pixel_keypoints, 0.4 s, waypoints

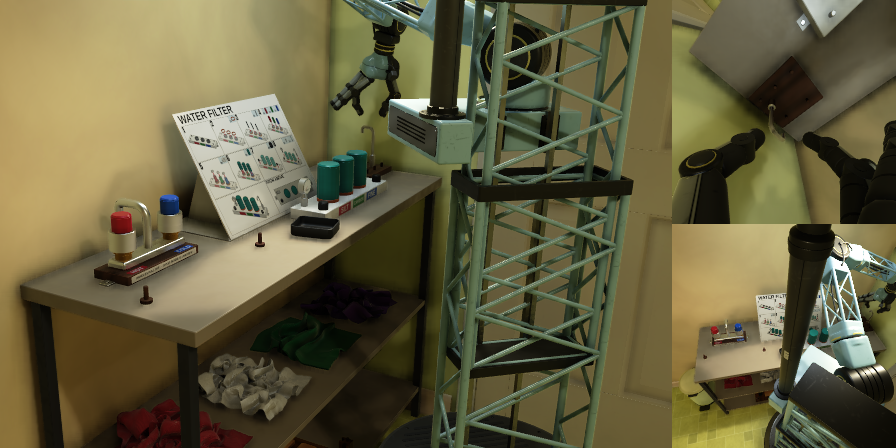R 110 -350 2257, -17 87 46, -94 -1 -33, 50, tips 0 -38 176, 30 125 157, 0 36 178, -30 113 166. Camera 1400, 3 -95 -30

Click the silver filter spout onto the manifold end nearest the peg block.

R544282515549339516525337516t500500500i500500500m500500500r500505495
